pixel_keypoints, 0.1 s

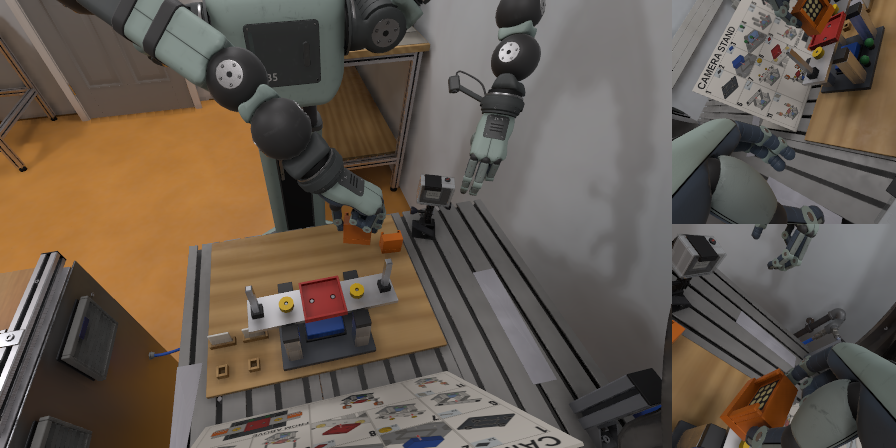R 34 4 531, 0 67 75, 99 7 -7, 25, tips 13 14 104, 13 65 105, 5 38 53, -9 35 47. L 245 -83 616, 1 66 75, 33 -71 62, 44, tips 13 -11 104, 20 -68 105, 5 -68 105, -8 -34 55. Base. Camera 635, 0 -66 -75

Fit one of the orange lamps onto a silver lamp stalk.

R486425439479517448498518454t502520496i502480496m500500500r500500500 L654344500634414503631450497t500500500i500500500m500500500r500500500 B500500500
